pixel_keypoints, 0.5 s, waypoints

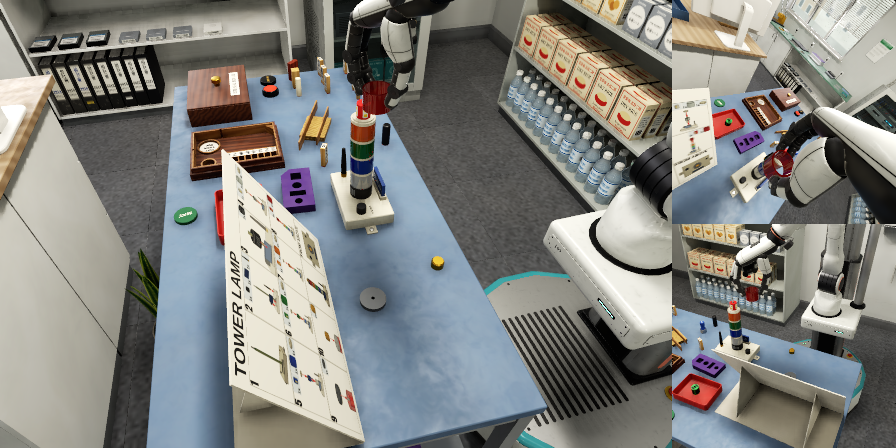R 71 -224 742, 1 69 72, -61 -57 55, 42, tips 21 35 176, 33 99 178, 9 99 178, -15 61 79, -31 60 72. Base. Camera 710, -2 -70 -71

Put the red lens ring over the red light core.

R551144599554254595537240581t501510498i499494499m500497499r500500500l501500500 B500500500
